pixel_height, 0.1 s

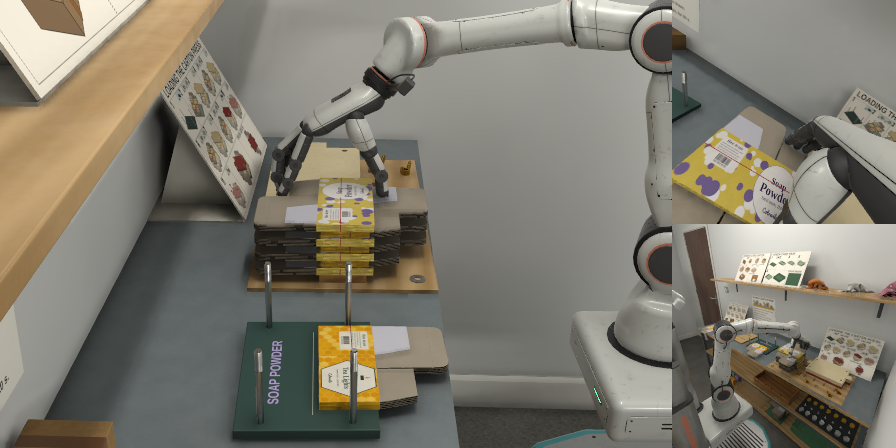R -3 639 1518, -1 99 -11, -100 -1 1, 136, tips 21 -23 171, 30 153 175, 5 156 174, -18 157 168, -40 153 141. Base. Camera 759, 0 42 91, 100 -1 0

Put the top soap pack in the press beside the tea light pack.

R330188120500500500498t500510505i500491503m500489504r500488504l500490507 B500500500
